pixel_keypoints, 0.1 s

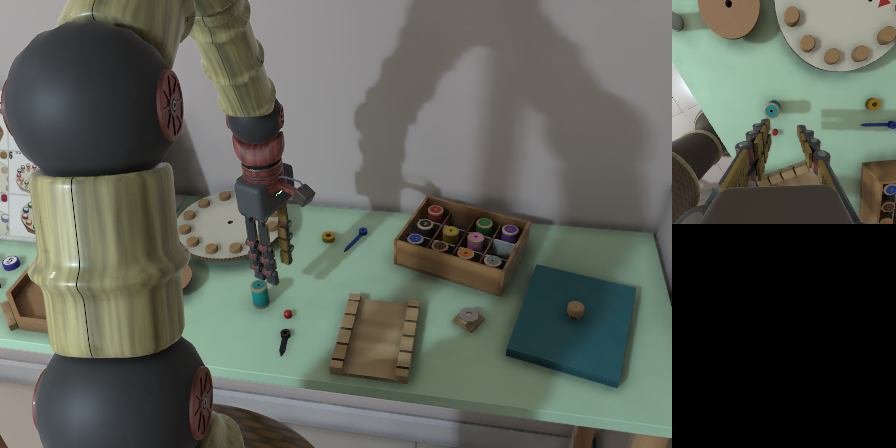R -103 65 1160, 6 81 59, 55 -52 66, 43. Base. Camera 843, -5 -79 -61

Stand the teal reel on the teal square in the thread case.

R412474499409575500432544500 B500500500
